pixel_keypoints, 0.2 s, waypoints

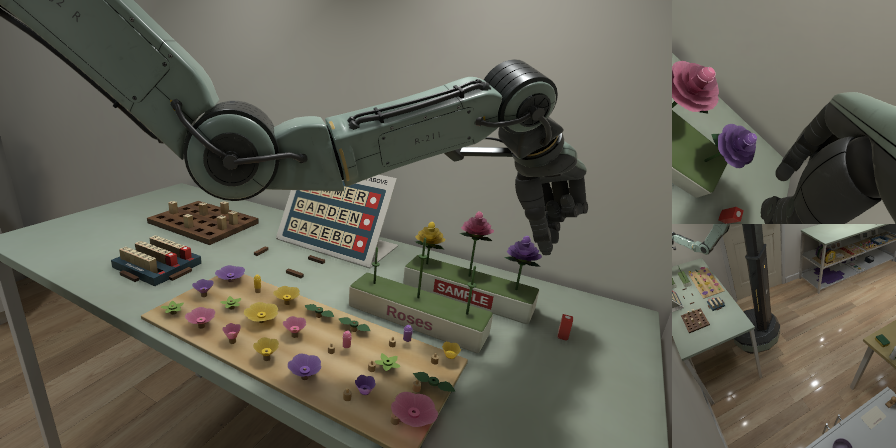R 333 21 690, 24 94 24, 61 -34 72, 10, tips 20 35 149, 21 77 150, 8 52 89, -13 48 80. Camera 445, 3 -93 -38

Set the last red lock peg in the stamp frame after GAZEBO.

R725414487733533484737521491t500500500i500500500m500500500r500500499
